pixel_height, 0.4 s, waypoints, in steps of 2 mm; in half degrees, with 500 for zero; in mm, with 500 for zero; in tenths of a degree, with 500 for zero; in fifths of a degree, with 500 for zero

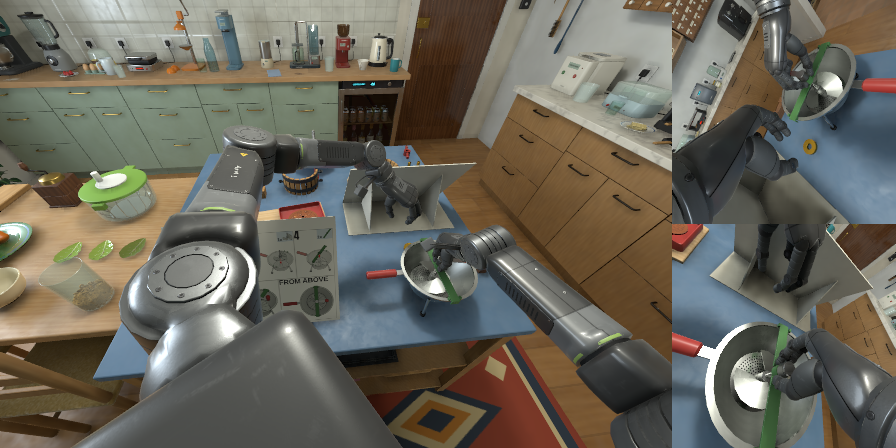R 292 551 408, 2 100 0, 11 -1 99, 14, tips 15 32 124, 23 61 125, 6 61 124, -10 43 56, -22 42 51. L 201 509 551, 14 98 16, -89 6 45, 36, tips 15 -21 125, 24 -72 125, 6 -72 125, -10 -40 66, -22 -39 59. Base. Head 52 45. Camera 1466, 1 70 71, 100 -1 0

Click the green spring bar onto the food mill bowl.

R438265452499500500486t501516495i499496499m500494498r500500500l501499501 L400216478500500500500t500501500i500500500m500500500r500500499l500500500 B500500500 E498500
